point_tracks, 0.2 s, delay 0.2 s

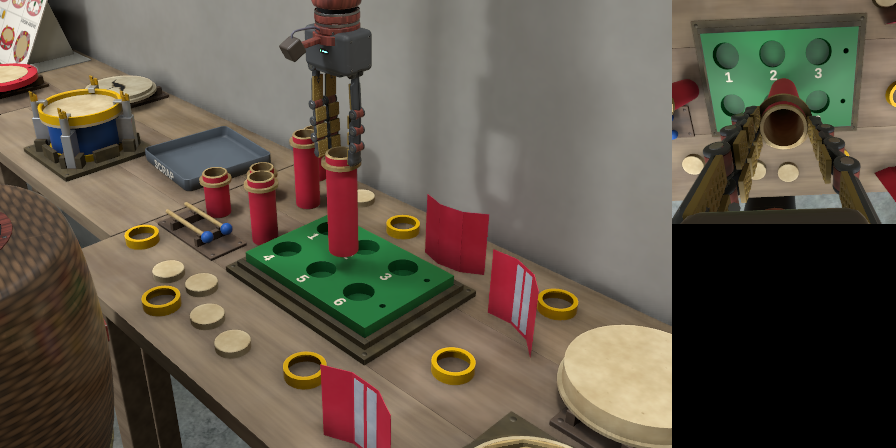R 7 -117 1169, 3 87 49, 67 35 -66, 46. Base. Camera 732, -2 -87 -50
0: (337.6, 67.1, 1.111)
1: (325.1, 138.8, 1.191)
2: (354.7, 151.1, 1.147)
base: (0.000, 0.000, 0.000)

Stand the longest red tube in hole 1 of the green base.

0: (325.2, 47.5, 1.198)
1: (315.2, 115.5, 1.278)
2: (340.3, 125.6, 1.238)
